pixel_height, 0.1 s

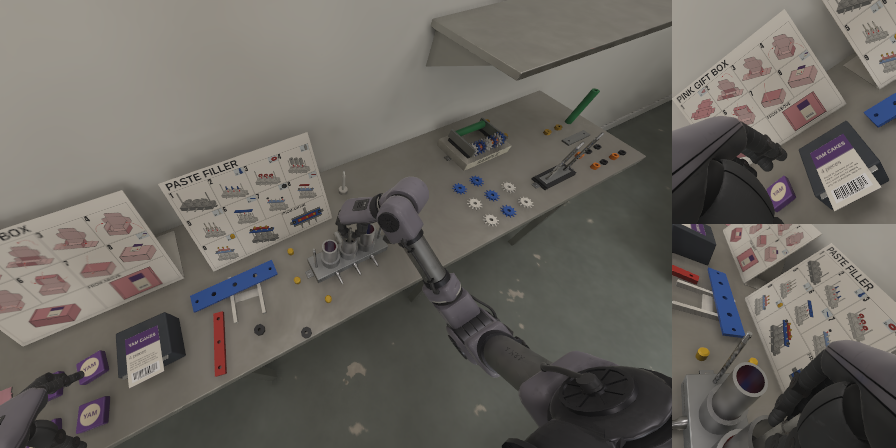R 40 629 363, -4 100 3, -95 -5 30, 6, tips 15 36 125, 21 57 126, 5 56 126, -12 43 56, -28 39 51. L -456 560 -34, 0 100 0, 56 0 -83, 96, tips 15 12 123, 26 -105 124, 5 -106 125, -16 -106 122, -40 -102 103. Base. Head -34 58. Camera 776, 0 85 53, 100 0 0

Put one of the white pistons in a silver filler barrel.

R349233146500500500501t500499500i500500500m500500500r500500500l500500501
